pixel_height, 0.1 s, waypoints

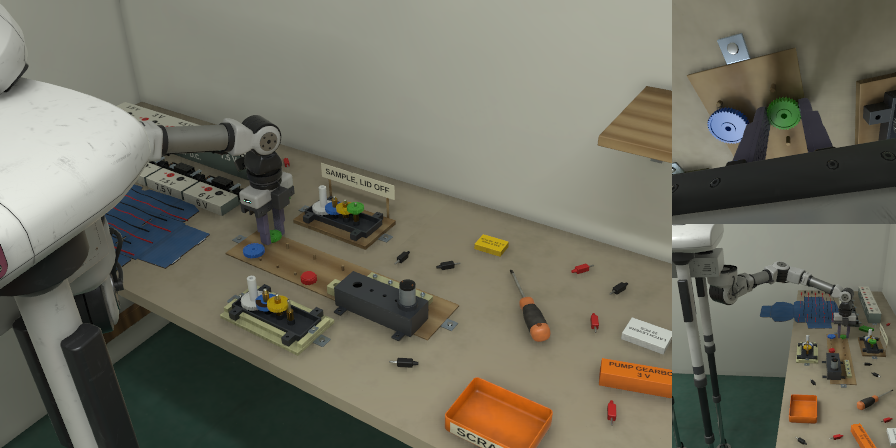R -184 869 1309, 0 100 -1, 60 1 80, 33. Camera 892, -3 55 84, 100 6 0

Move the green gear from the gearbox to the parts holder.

R272232023500500500511
